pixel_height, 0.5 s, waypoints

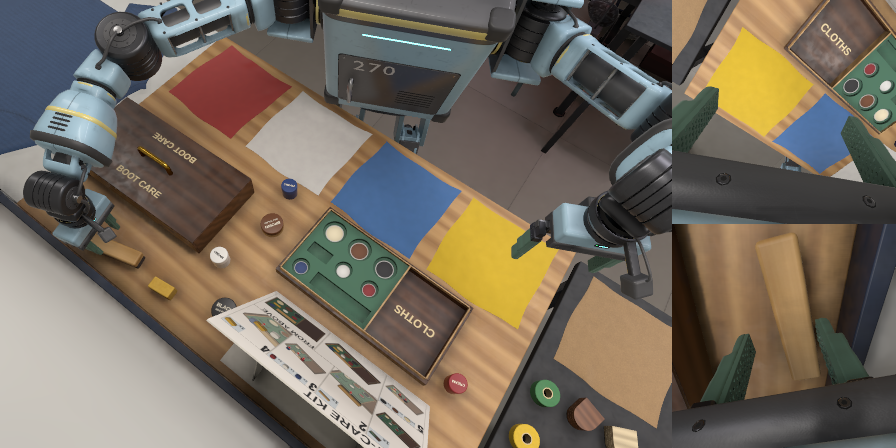R -465 896 365, -1 100 1, -36 0 -93, 55. L 375 588 223, 0 100 0, -99 0 17, 110. Base. Camera 969, 5 91 42, 100 -6 0

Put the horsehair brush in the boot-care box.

R105241056500500500500 L555256381 B500500500
